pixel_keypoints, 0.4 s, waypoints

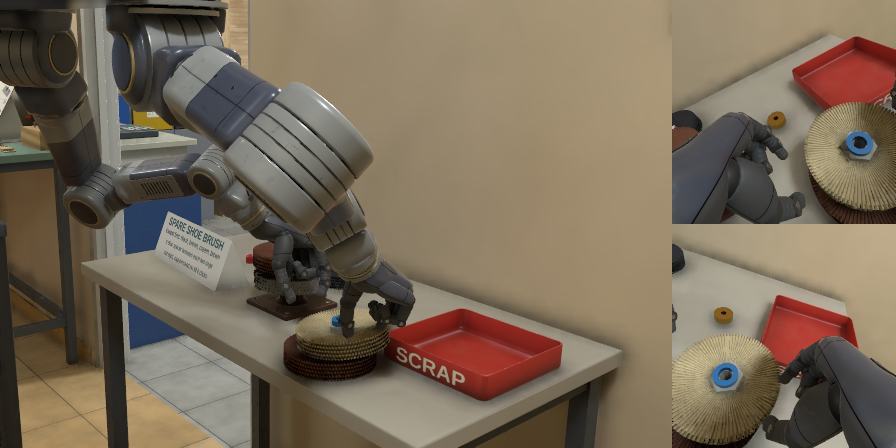R 42 143 1070, -20 84 50, 85 -11 52, 24, tips 16 19 124, 16 74 125, 6 43 74, -10 41 66, -22 39 59. L -47 108 1208, 17 98 -6, -85 11 -52, 25, tips 15 -19 124, 15 -75 125, 7 -43 74, -10 -40 66, -21 -39 59. Base. Camera 473, 2 -97 -23

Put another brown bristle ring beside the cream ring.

R486449556456557550484550553t499500500i499500500m500500500r500500499l500500500 L399411542400519543424514544t500500500i500500500m500500500r500500500l500500500 B500500500
